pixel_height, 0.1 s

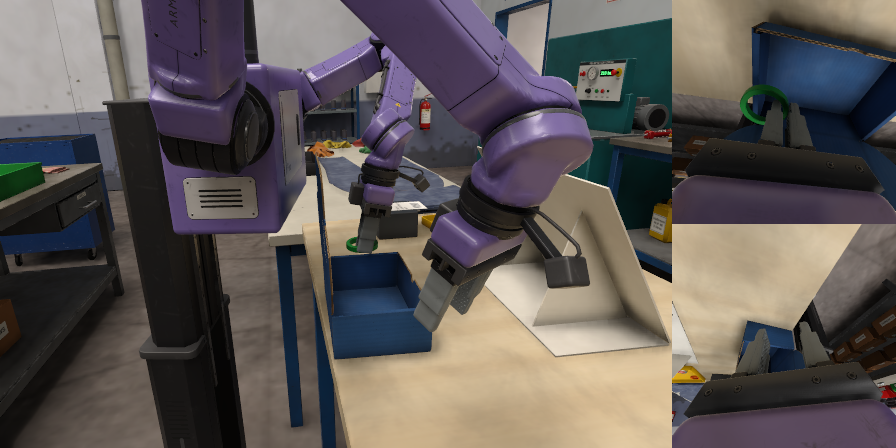R 111 239 422, -23 93 29, -78 0 -62, 44. L 44 295 767, -21 98 0, 9 1 -100, 11. Base. Camera 413, -1 31 95, 100 4 0

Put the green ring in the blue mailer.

R443306174 L364265114498500501498 B500500500
